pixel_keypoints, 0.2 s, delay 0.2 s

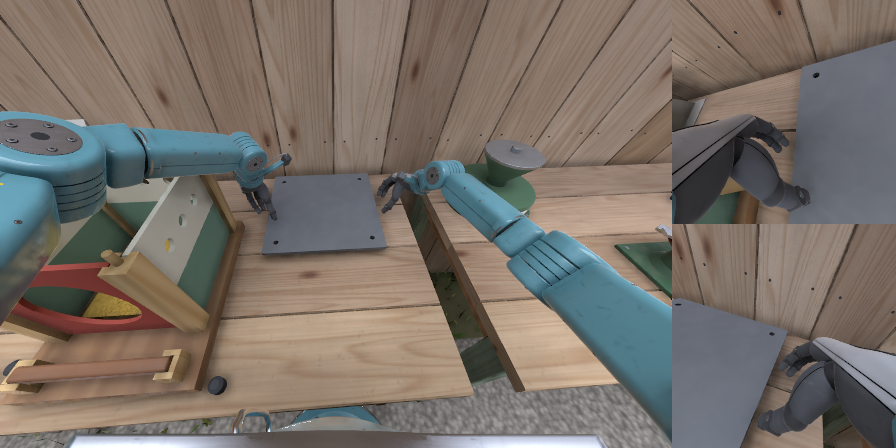R 151 -74 728, -47 61 64, 4 -71 71, 66, tips 15 6 124, 24 87 125, 6 87 125. L -205 -35 674, 24 78 58, 68 29 -68, 66, tips 15 -6 124, 24 -87 126, 7 -88 125. Base. Head 0 48. Camera 534, 0 -67 -74

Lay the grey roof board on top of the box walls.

R568431526546486520543458527t500500500i500501500m500500500 L415436527440495520426482528t500500500i500500500m500500500
